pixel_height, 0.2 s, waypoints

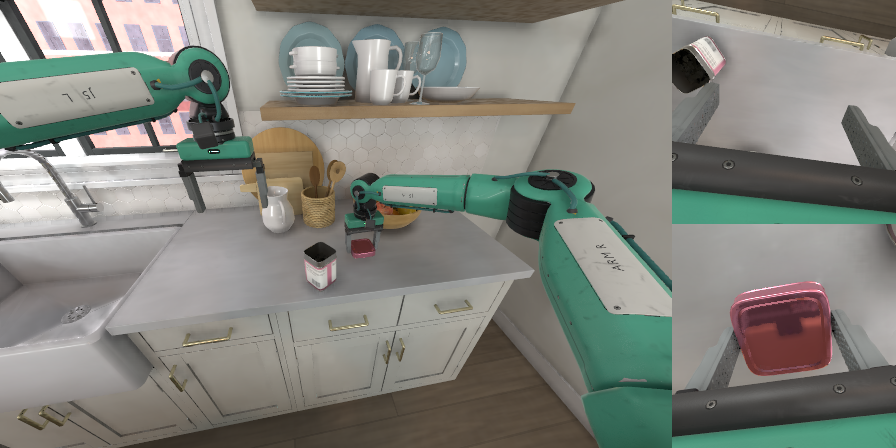R 86 456 584, 0 100 0, -98 0 -22, 81. L -204 201 397, 0 100 0, -99 0 -17, 110. Camera 517, 0 53 85, 100 0 0

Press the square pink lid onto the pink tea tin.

R358235109500488500485 L232202316500500500500
